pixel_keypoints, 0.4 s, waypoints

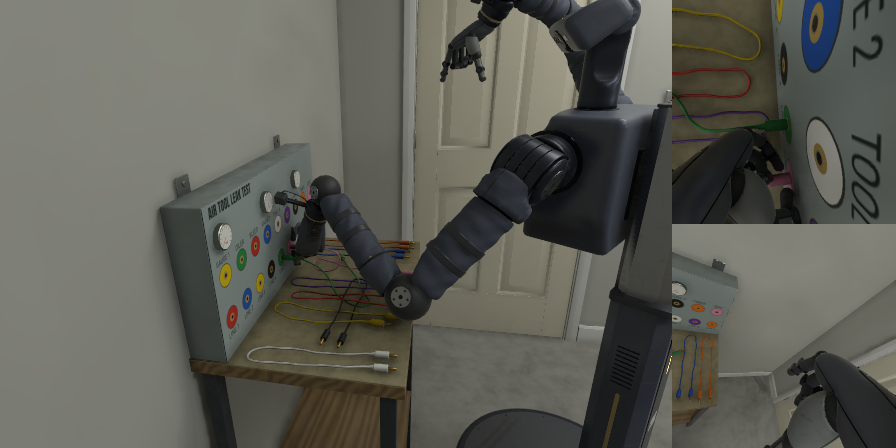R 324 -378 1049, 5 94 35, -64 -24 73, 72, tips 15 -12 123, 15 105 124, 6 44 74, -10 40 67, -21 39 60. L -117 59 1101, -42 18 89, -4 -98 18, 11, tips 18 -28 106, 17 -66 108, 6 -43 74, -10 -40 68, -22 -39 60. Base. Camera 1369, -5 -94 -35

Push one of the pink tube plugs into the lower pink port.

R626204501638280504610281498t500500500i500500500m500500500r500500500l501500500 L470512453465520466463533466t500501500i500500500m501500501r500500499l500500500 B500500499
